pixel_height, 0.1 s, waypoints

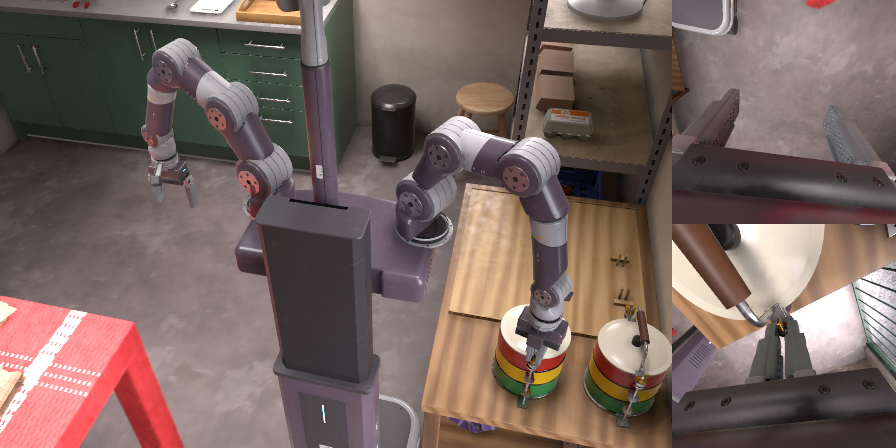R 384 1199 875, 1 100 0, 84 -1 -55, 10. L -507 1129 1395, 0 100 0, -96 0 28, 94. Base. Camera 1396, -3 67 75, 100 5 0

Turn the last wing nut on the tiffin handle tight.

R534355197500577500499 L176198267 B499500500
